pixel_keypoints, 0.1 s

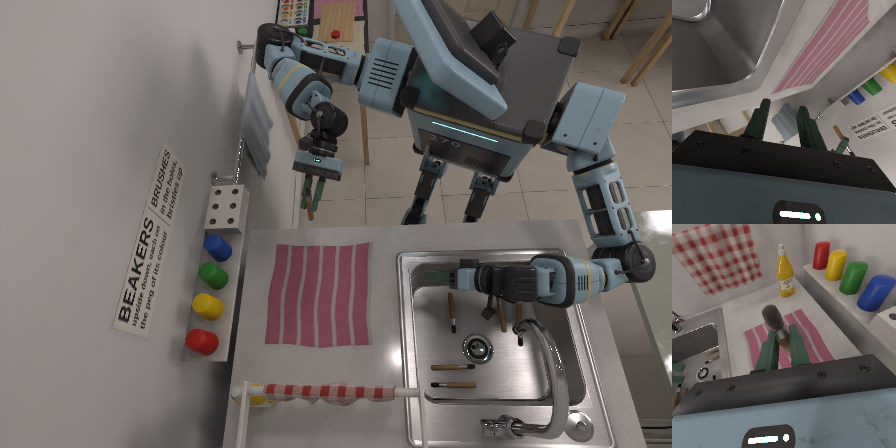R -65 -45 910, -24 97 7, -95 -24 17, 15. L 253 129 967, -70 1 72, -72 -2 -70, 38. Base. Camera 1975, -11 -44 -89

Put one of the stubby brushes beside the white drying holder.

R477395498465468504456462504 L644584513593578516605579513 B500500500
